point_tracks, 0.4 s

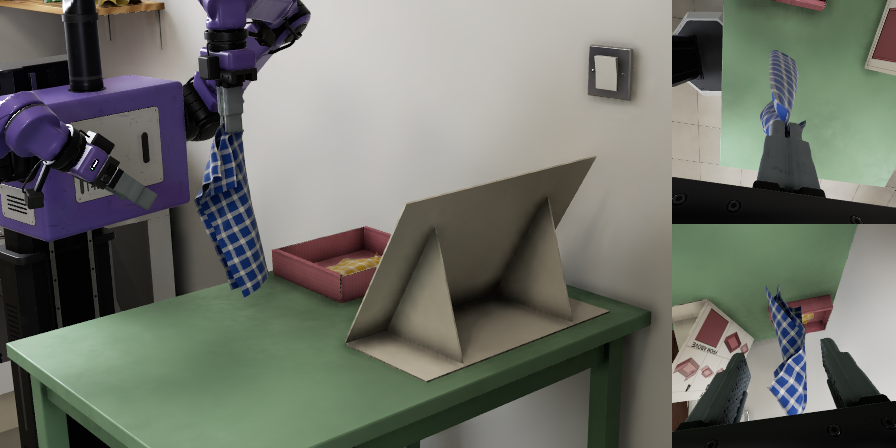R -314 -47 1708, 63 46 62, -60 -21 77, 69. L -170 -163 1787, 3 96 28, 61 21 -77, 3. Base. Camera 685, -3 -96 -28
0: (73.1, 154.1, 1.634)
1: (146.7, 198.4, 1.674)
2: (120.3, 187.4, 1.743)
10: (226.1, 48.8, 1.752)
11: (234.1, 123.8, 1.778)
12: (226.7, 121.9, 1.795)
base: (0.000, 0.000, 0.000)

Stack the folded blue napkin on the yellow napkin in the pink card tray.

0: (77.8, 150.1, 1.634)
1: (150.4, 194.6, 1.679)
2: (125.0, 178.3, 1.746)
10: (226.4, 48.3, 1.753)
11: (233.8, 123.2, 1.779)
12: (227.6, 121.4, 1.795)
